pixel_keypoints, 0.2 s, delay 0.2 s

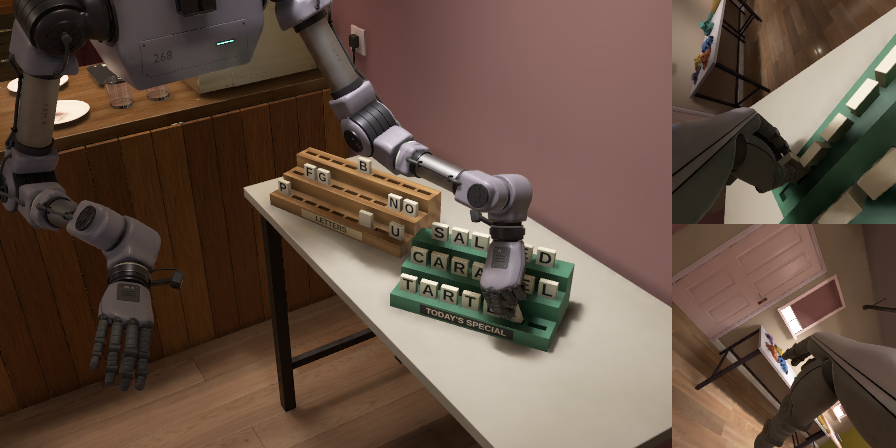R -310 225 1103, -15 99 -9, 37 -3 -93, 96, tips 15 -12 123, 26 105 124, 5 106 125, -16 106 122, -40 102 103. L 334 158 1432, 41 76 51, 53 -65 54, 7, tips 15 -36 125, 21 -59 125, 5 -58 125, -12 -43 56, -28 -41 50. Base. Camera 965, -4 -85 -52

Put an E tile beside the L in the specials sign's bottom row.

R306604500t500500500 L671548509678619506674628507t501490497i500506498m500505498r500500500l500500500 B500500500
